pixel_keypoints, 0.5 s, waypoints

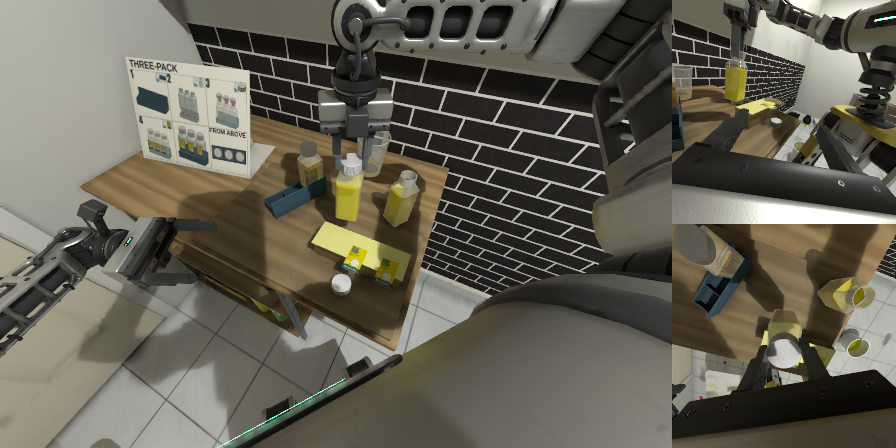R 29 -120 438, 0 61 79, 100 -6 4, 41. L -242 46 399, 100 2 -2, -3 79 -61, 95. Base. Head -24 52. Camera 499, 0 -61 -79

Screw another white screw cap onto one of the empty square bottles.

R502305401496425389507399455 L296536500
